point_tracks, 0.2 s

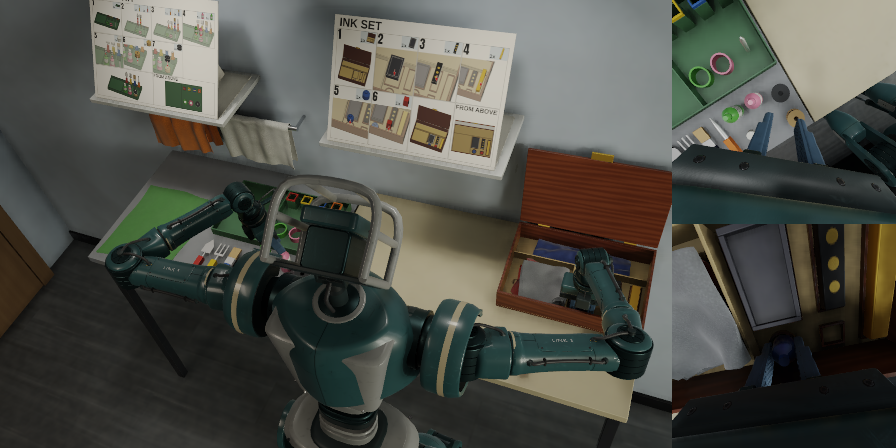R 614 220 1675, 15 65 75, 91 22 -37, 29. L -153 54 1764, 39 57 72, 36 63 -69, 31. Base. Camera 1512, -15 -65 -75
0: (586.3, 283.0, 1.585)
1: (569.9, 308.1, 1.684)
2: (590.1, 313.2, 1.666)
10: (255.2, 217.4, 1.677)
11: (279.8, 249.9, 1.746)
12: (274.0, 237.4, 1.781)
base: (0.000, 0.000, 0.000)

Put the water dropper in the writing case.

0: (586.3, 283.1, 1.585)
1: (566.9, 307.4, 1.687)
2: (593.3, 314.1, 1.663)
10: (255.3, 217.4, 1.677)
11: (279.8, 249.8, 1.746)
12: (274.0, 237.4, 1.781)
